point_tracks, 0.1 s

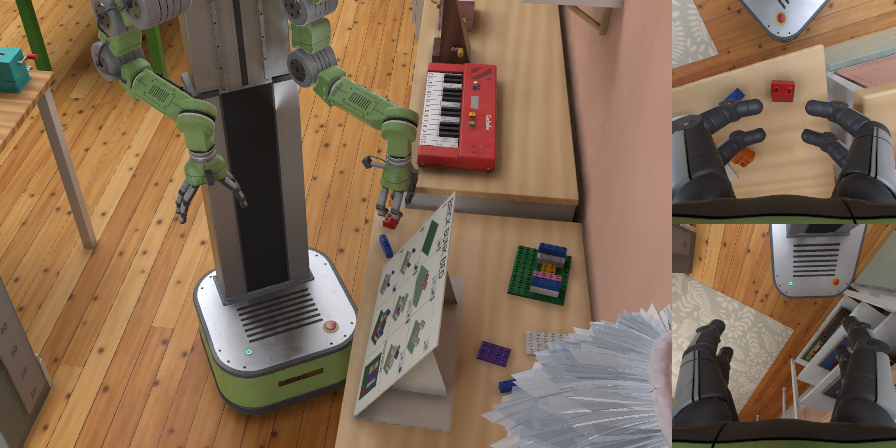R -295 -43 1916, 2 74 68, 93 -26 25, 126, tips 18 -74 147, 18 74 147, -18 74 147, -18 -74 147. L 150 -38 1996, 2 73 68, 42 -62 66, 41, tips 19 28 131, 18 -29 130, -18 -28 131, -18 28 131. Base. Camera 2109, -2 -73 -68
0: (203.9, 165.2, 1.835)
1: (180.3, 212.8, 1.898)
2: (240.2, 197.2, 1.935)
3: (0.018, -0.074, 0.147)
4: (0.018, 0.074, 0.147)
5: (-0.018, 0.074, 0.147)
6: (-0.018, -0.074, 0.147)
10: (397.3, 169.9, 1.914)
11: (400.4, 200.1, 2.016)
12: (391.1, 215.3, 1.976)
13: (0.019, 0.028, 0.131)
14: (0.018, -0.029, 0.130)
15: (-0.018, -0.028, 0.131)
16: (-0.018, 0.028, 0.131)
base: (0.000, 0.000, 0.000)

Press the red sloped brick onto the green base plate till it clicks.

0: (203.9, 165.3, 1.835)
1: (180.3, 212.8, 1.898)
2: (240.2, 197.3, 1.935)
10: (397.4, 170.1, 1.914)
11: (400.5, 200.3, 2.016)
12: (391.2, 215.5, 1.976)
